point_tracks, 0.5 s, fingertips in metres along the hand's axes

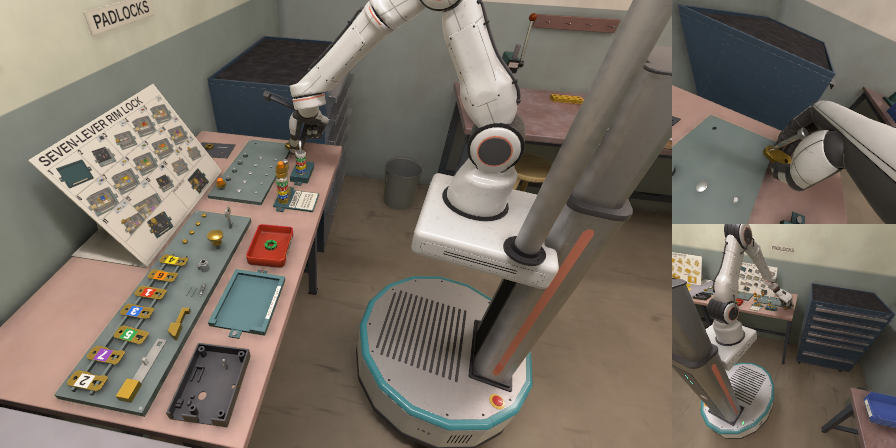R -138 -270 1226, -28 67 69, 21 -66 72, 22, tips 22 45 176, 33 87 178, 8 89 178, -14 59 81, -31 59 74. Base. Camera 1443, 3 -76 -65
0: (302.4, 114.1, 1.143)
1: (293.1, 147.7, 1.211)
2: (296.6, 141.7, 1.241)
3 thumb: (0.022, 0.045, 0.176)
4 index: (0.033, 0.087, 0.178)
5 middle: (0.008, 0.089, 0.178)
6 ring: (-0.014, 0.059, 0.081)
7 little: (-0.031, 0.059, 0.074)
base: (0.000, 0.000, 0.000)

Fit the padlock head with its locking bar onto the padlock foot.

0: (295.6, 106.1, 1.131)
1: (293.3, 141.2, 1.204)
2: (295.4, 137.3, 1.223)
3 thumb: (0.023, 0.059, 0.173)
4 index: (0.033, 0.081, 0.176)
5 middle: (0.009, 0.082, 0.176)
6 ring: (-0.015, 0.061, 0.080)
7 little: (-0.031, 0.059, 0.072)
